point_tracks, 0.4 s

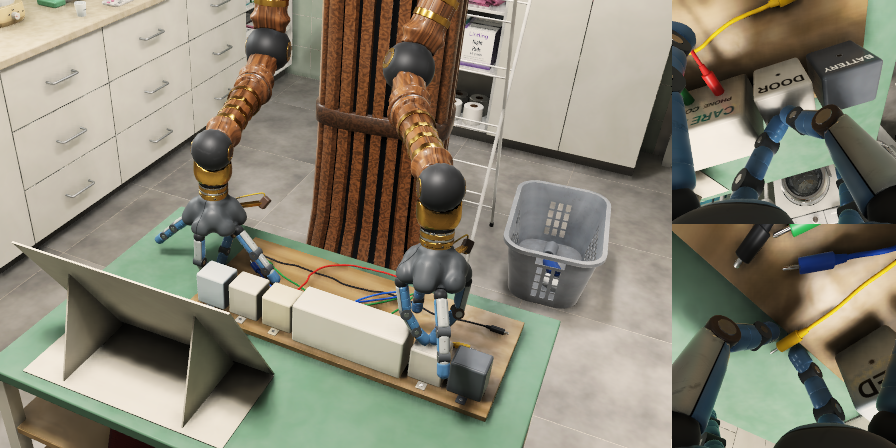R -262 88 1629, -6 83 55, -42 48 -77, 21, tips 0 -20 179, 146 0 157, 0 21 179, -146 0 157. L 169 202 1350, -3 94 35, 100 -1 9, 0, tips 0 7 179, 116 0 177, 0 -7 178, -115 0 177. Camera 1854, 5 -84 -55
0: (213.5, 217.4, 1.563)
1: (220.1, 258.5, 1.645)
2: (209.9, 268.3, 1.613)
3: (0.000, -0.020, 0.179)
4: (0.146, 0.000, 0.157)
5: (0.000, 0.021, 0.179)
6: (-0.146, 0.000, 0.157)
10: (432.9, 274.4, 1.307)
11: (433.6, 334.7, 1.350)
12: (422.7, 334.9, 1.349)
13: (0.000, 0.007, 0.179)
14: (0.116, 0.000, 0.177)
15: (0.000, -0.007, 0.178)
16: (-0.115, 0.000, 0.177)

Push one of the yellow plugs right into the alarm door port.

0: (214.4, 208.5, 1.547)
1: (221.1, 250.4, 1.629)
2: (210.8, 260.1, 1.598)
3: (0.000, -0.021, 0.179)
4: (0.147, 0.000, 0.157)
5: (0.000, 0.020, 0.179)
6: (-0.147, 0.000, 0.157)
10: (432.1, 279.8, 1.313)
11: (432.4, 339.5, 1.357)
12: (421.5, 339.7, 1.355)
13: (0.000, 0.000, 0.175)
15: (0.000, 0.002, 0.173)
